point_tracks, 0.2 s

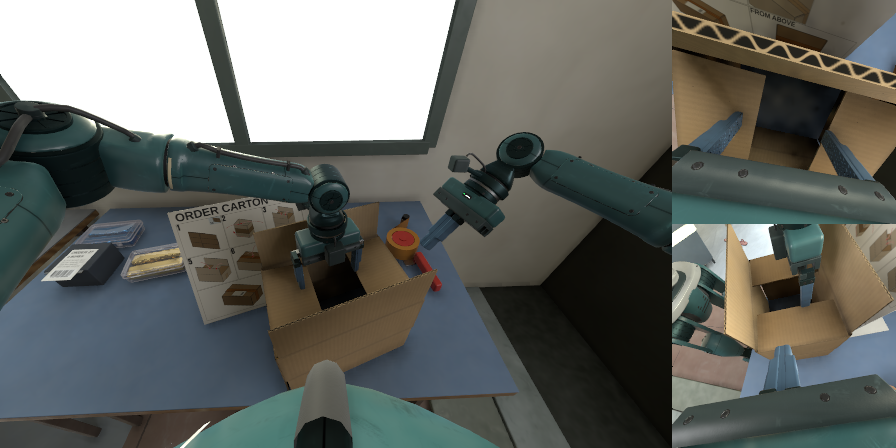R 180 36 472, -62 72 30, -37 -61 70, 0. L -15 104 511, 0 76 65, 92 -25 29, 110. Base. Head -2 41. Camera 618, 0 -75 -66
0: (476.3, 194.6, 0.436)
1: (430.7, 244.8, 0.465)
2: (424.2, 238.0, 0.479)
10: (326.7, 230.1, 0.433)
11: (355.6, 262.9, 0.530)
12: (298.2, 282.0, 0.492)
base: (0.000, 0.000, 0.000)
head: (-0.035, 0.716)

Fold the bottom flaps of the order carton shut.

0: (503.9, 204.2, 0.397)
1: (452.5, 258.4, 0.426)
2: (444.7, 250.7, 0.440)
10: (326.4, 230.8, 0.434)
11: (355.4, 263.4, 0.531)
12: (298.2, 282.6, 0.493)
